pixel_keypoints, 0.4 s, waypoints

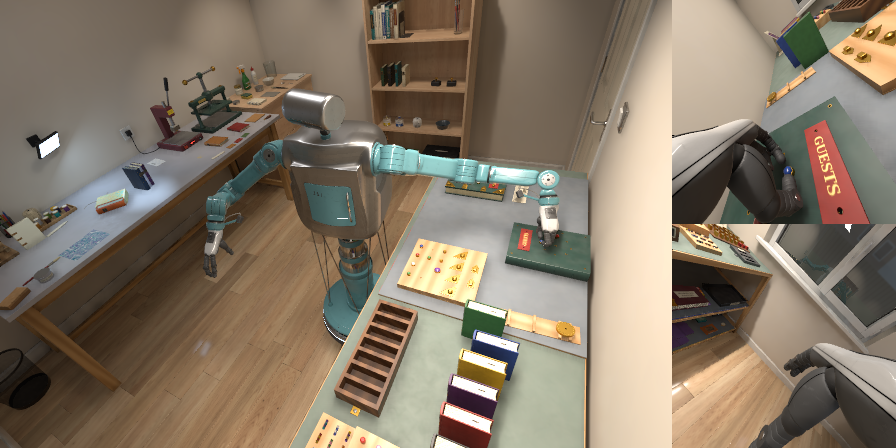R -433 150 1325, 15 76 63, -37 64 -67, 96, tips 15 -12 123, 21 106 124, 4 106 125. L 743 66 1252, 15 78 61, 10 -62 77, 10, tips 17 -28 107, 18 -63 108, 7 -43 67. Base. Camera 1014, -15 -76 -63

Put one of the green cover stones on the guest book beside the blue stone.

R374523500 L698480487690515491692526485t500503499i499494500m500500506 B500500500
